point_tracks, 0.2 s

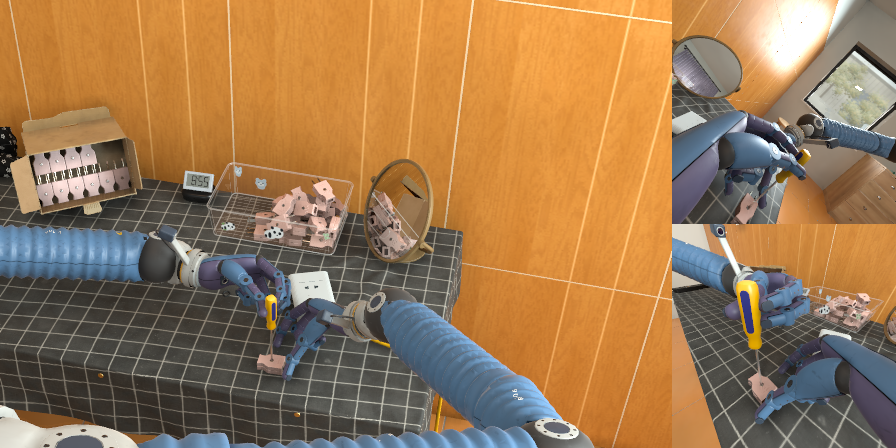R -85 220 1788, -64 69 34, -26 -62 74, 37, tips 15 4 144, 15 78 142, 6 35 80, -9 31 70. L -108 132 1712, 52 57 -64, -85 33 -40, 13, tips 17 -27 145, 24 -55 142, 7 -55 142, -9 -29 61. Camera 1936, 3 -77 -64
0: (330.1, 307.4, 1.747)
1: (287.8, 367.2, 1.766)
2: (279.9, 342.9, 1.809)
3: (0.015, 0.004, 0.144)
4: (0.015, 0.078, 0.142)
5: (0.006, 0.035, 0.080)
6: (-0.009, 0.031, 0.070)
10: (232.8, 261.3, 1.789)
11: (258.2, 309.5, 1.706)
12: (276.4, 301.9, 1.719)
13: (0.017, -0.027, 0.145)
14: (0.024, -0.055, 0.142)
15: (0.007, -0.055, 0.142)
16: (-0.009, -0.029, 0.061)

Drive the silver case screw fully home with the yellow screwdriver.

0: (330.1, 307.4, 1.747)
1: (287.8, 367.2, 1.766)
2: (280.0, 343.0, 1.809)
5: (0.007, 0.035, 0.080)
10: (241.1, 259.6, 1.796)
11: (261.7, 308.4, 1.711)
12: (273.4, 304.7, 1.717)
13: (0.018, -0.057, 0.141)
14: (0.021, -0.040, 0.136)
15: (0.005, -0.041, 0.135)
